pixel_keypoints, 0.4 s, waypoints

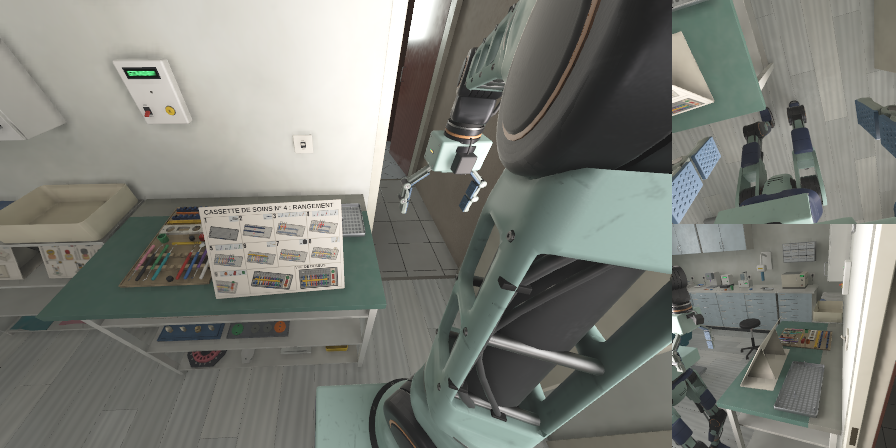R 237 -35 549, 0 72 69, 100 -3 3, 138. Base. Camera 682, 0 -73 -69

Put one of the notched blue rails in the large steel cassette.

R612411500 B511563500
